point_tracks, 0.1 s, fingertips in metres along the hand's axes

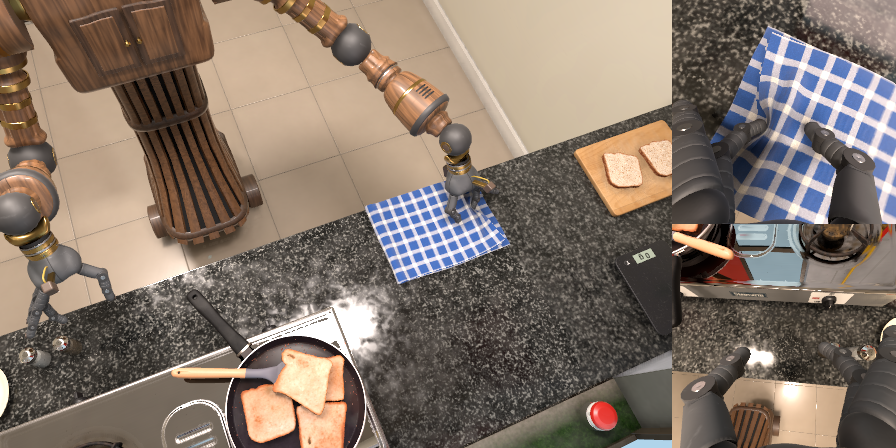R -507 165 1038, 24 78 57, -86 44 -24, 80, tips 0 -49 145, 23 103 129, 0 48 147, -23 103 129. L 348 -36 1376, 27 71 65, -74 59 -32, 44, tips 0 33 145, 23 -98 133, 0 -28 147, -23 -102 130. Camera 1257, 7 -37 -93
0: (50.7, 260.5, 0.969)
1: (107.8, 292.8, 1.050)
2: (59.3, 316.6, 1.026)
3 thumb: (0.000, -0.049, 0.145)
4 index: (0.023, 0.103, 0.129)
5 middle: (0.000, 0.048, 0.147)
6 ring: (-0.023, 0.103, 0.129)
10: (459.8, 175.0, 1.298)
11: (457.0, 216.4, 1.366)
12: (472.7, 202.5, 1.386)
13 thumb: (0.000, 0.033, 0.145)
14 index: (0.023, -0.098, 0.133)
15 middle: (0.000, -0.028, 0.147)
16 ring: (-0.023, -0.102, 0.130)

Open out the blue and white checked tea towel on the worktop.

0: (51.5, 260.0, 0.969)
1: (108.7, 292.3, 1.050)
2: (60.0, 316.1, 1.026)
3 thumb: (0.000, -0.050, 0.145)
4 index: (0.023, 0.104, 0.129)
6 ring: (-0.023, 0.104, 0.129)
10: (460.2, 173.3, 1.299)
11: (458.5, 213.7, 1.369)
12: (471.9, 202.0, 1.386)
13 thumb: (0.000, 0.028, 0.145)
14 index: (0.023, -0.103, 0.128)
15 middle: (0.000, -0.022, 0.147)
16 ring: (-0.023, -0.103, 0.129)
